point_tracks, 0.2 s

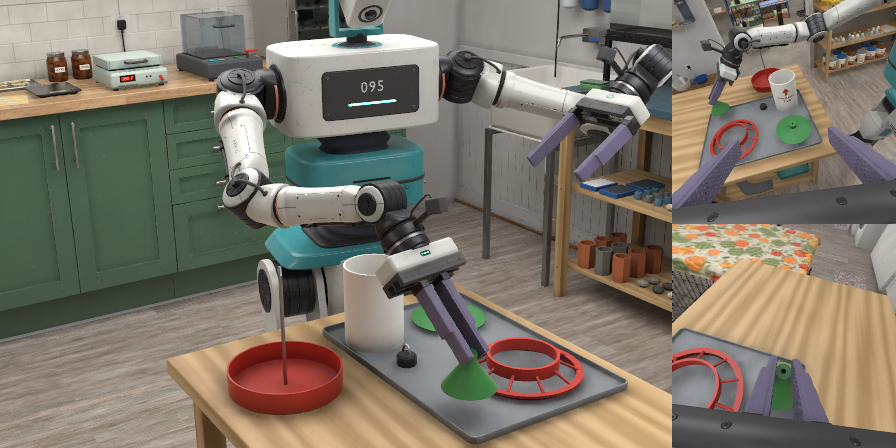R 191 179 1338, 48 82 -32, -77 22 -60, 21. L 390 -104 1664, -71 70 -12, -39 -24 89, 128. Base. Camera 708, -3 -95 -32
0: (427.1, 278.5, 1.376)
1: (480.0, 345.5, 1.350)
2: (460.3, 354.1, 1.326)
10: (603.2, 117.4, 1.679)
11: (532.9, 156.4, 1.730)
12: (583.6, 172.3, 1.598)
base: (0.000, 0.000, 0.000)

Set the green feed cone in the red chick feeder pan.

0: (407.0, 253.7, 1.378)
1: (457.1, 321.2, 1.349)
2: (438.7, 328.1, 1.328)
10: (603.0, 117.3, 1.679)
11: (532.8, 156.3, 1.730)
12: (583.5, 172.2, 1.598)
